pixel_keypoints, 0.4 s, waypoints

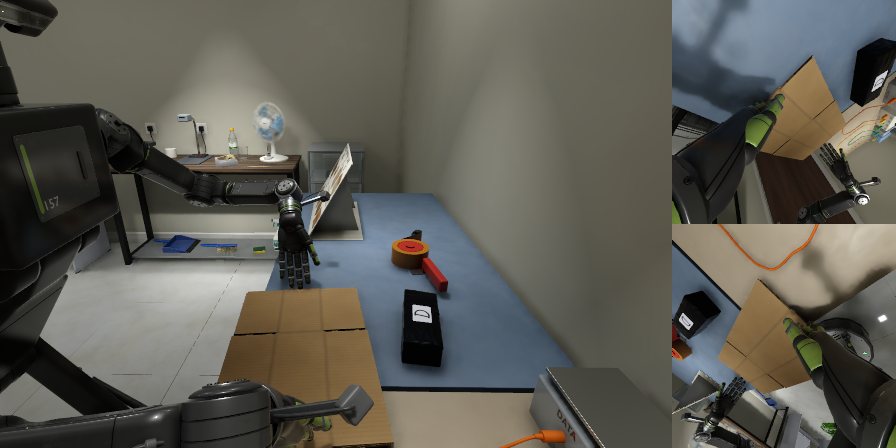R -65 206 492, -5 -27 96, 15 95 28, 32, tips 55 104 75, 27 142 100, 4 161 91, -18 145 98, -40 123 85. L -95 69 861, 5 32 -95, -14 -94 -33, 28, tips 55 -104 74, 27 -140 101, 4 -155 100, -17 -145 98, -40 -124 84. Base. Camera 498, 0 -93 -37

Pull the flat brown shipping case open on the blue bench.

R446795534450673527455706521t500500500i500503496m500487515r500499501l500500500 L464525507459529507461554498t500501501i501497496m501506507r499500500l500499499 B500501500
